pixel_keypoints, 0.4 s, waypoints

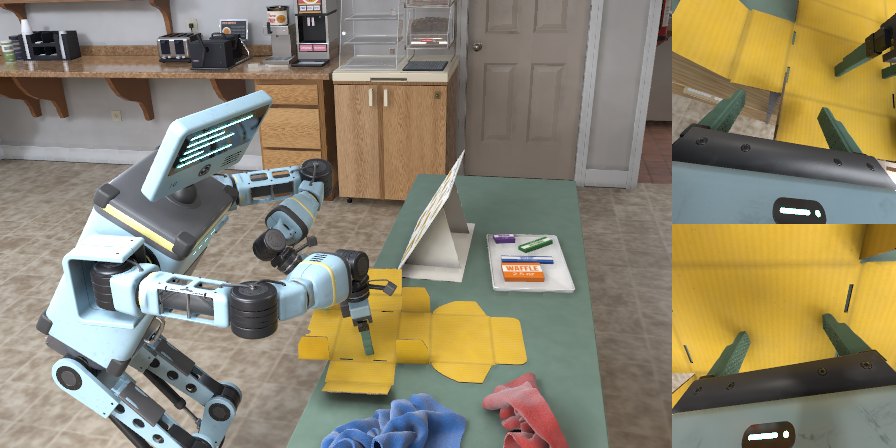R 75 281 1682, 20 89 40, 8 40 -91, 99. L -21 191 1822, 74 65 16, -14 39 -91, 100. Base. Camera 952, -5 -91 -40

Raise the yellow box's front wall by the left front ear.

R520611504525651505532694502 L457566502488623502494590501 B500500500
